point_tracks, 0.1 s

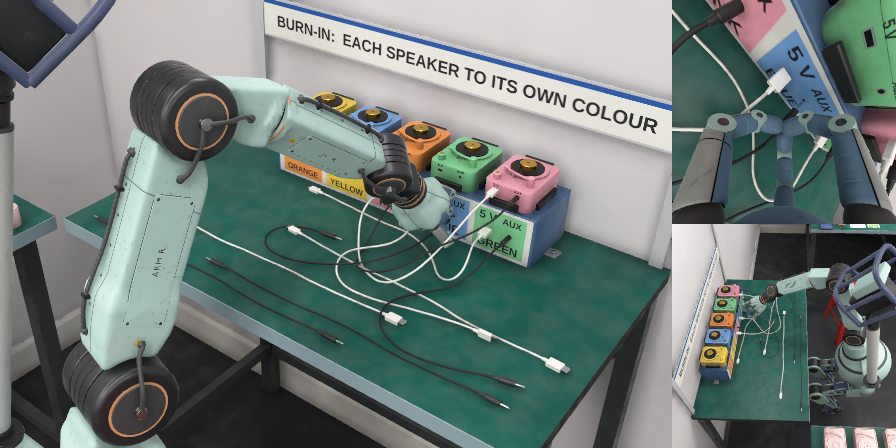R 181 4 1429, 43 36 83, 90 -8 -44, 1, tips 0 -10 132, 6 3 130, -8 5 132. Base. Camera 828, 1 -84 -54
0: (415.5, 198.8, 1.329)
1: (434.5, 225.7, 1.433)
2: (445.9, 224.8, 1.424)
3: (0.000, -0.010, 0.132)
4: (0.006, 0.003, 0.130)
5: (-0.008, 0.005, 0.132)
base: (0.000, 0.000, 0.000)

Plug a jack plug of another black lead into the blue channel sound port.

0: (416.7, 198.1, 1.333)
1: (435.8, 225.2, 1.436)
2: (446.8, 224.3, 1.428)
3: (0.000, -0.005, 0.129)
4: (0.002, 0.001, 0.127)
5: (-0.001, 0.000, 0.127)
